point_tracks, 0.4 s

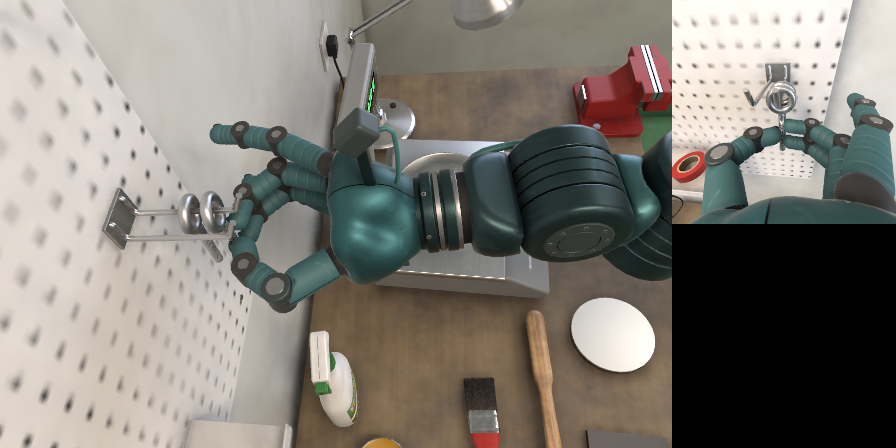R -80 10 418, -97 12 19, 0 -85 53, 2, tips 0 -13 129, 35 78 145, 12 7 131, -12 7 130, -35 78 145. Camera 985, -14 -52 -84
0: (384.2, 216.8, 0.395)
1: (232.4, 247.6, 0.413)
2: (235.2, 224.0, 0.424)
3: (0.000, -0.013, 0.129)
4: (0.035, 0.078, 0.145)
5: (0.012, 0.007, 0.131)
6: (-0.012, 0.007, 0.130)
7: (-0.035, 0.078, 0.145)

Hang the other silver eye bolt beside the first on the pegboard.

0: (384.2, 216.8, 0.395)
1: (231.9, 251.6, 0.411)
2: (235.6, 220.2, 0.426)
3: (0.000, -0.017, 0.129)
4: (0.035, 0.086, 0.141)
5: (0.012, 0.013, 0.131)
6: (-0.012, 0.013, 0.130)
7: (-0.035, 0.086, 0.141)
